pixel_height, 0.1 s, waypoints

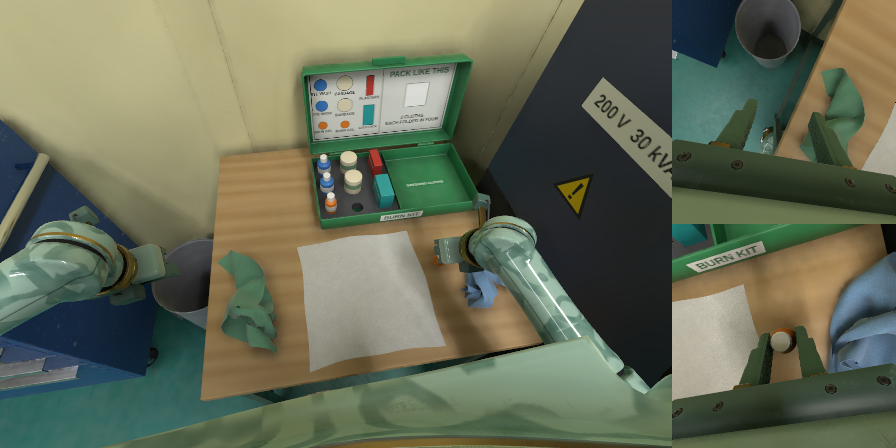R 245 593 330, -7 88 46, 99 1 13, 27. L -324 501 222, -13 94 33, 94 1 34, 60. Base. Head -11 56. Camera 660, 0 83 56, 100 0 0

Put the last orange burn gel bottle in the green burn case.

R448244083500500499495 L152276159501499500500 B500500500 E505499
